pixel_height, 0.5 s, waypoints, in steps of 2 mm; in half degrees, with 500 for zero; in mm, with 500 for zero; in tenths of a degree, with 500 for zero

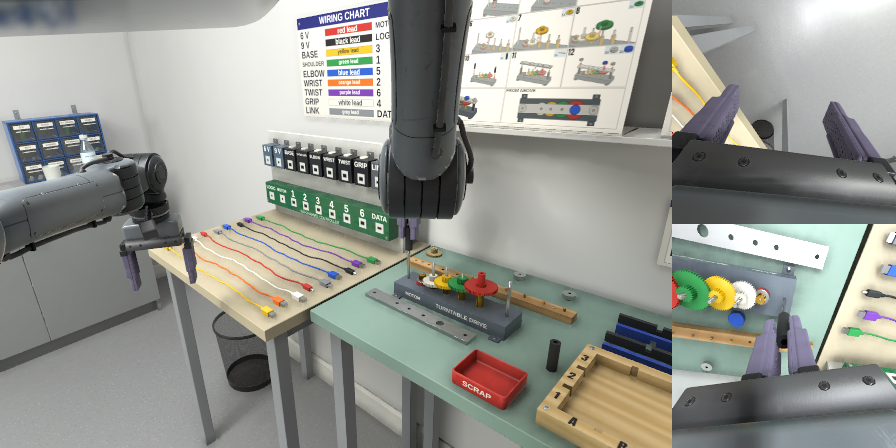R 138 338 839, 0 100 0, -89 0 45, 14. L -351 365 725, 0 100 0, -98 0 -18, 94. Base. Camera 1261, -2 35 94, 100 5 0

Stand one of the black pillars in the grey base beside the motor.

R408249439500500500486
